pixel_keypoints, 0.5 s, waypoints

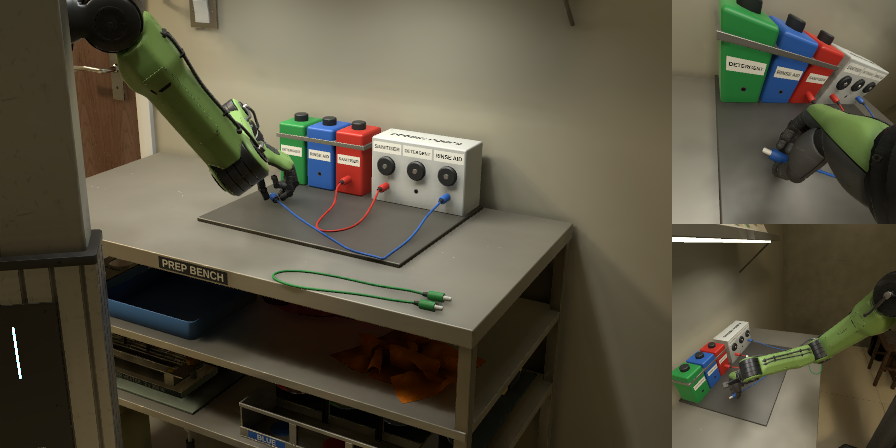R -140 -69 1977, -6 87 49, 95 -10 29, 22, tips 15 28 124, 23 65 126, 6 65 125, -10 40 66. Base. Camera 654, 0 -94 -35

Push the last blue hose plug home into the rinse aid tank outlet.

R439387501430459502445457501t500500500i500499499m500500500r500500501 B500500500
